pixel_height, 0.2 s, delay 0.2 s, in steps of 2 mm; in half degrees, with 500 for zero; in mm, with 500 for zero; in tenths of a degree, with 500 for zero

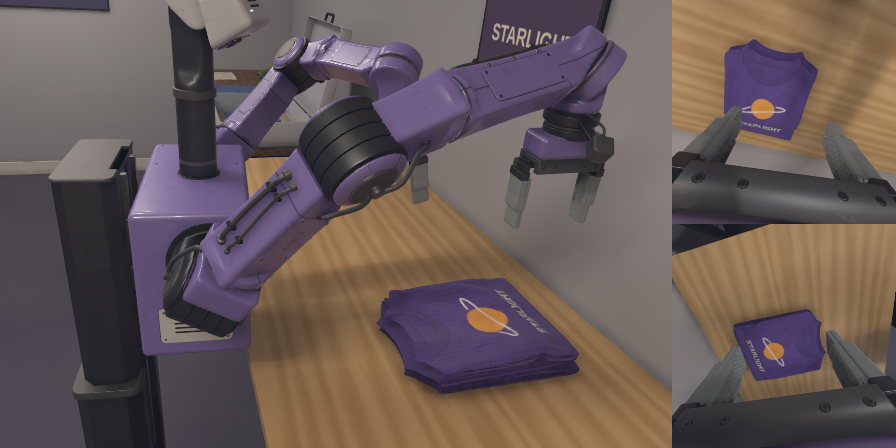R 319 292 699, 2 100 6, -97 3 -23, 94. L 152 344 924, 21 98 6, -34 2 94, 94. Base. Camera 1494, 3 42 91, 100 -6 0

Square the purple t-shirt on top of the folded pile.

done
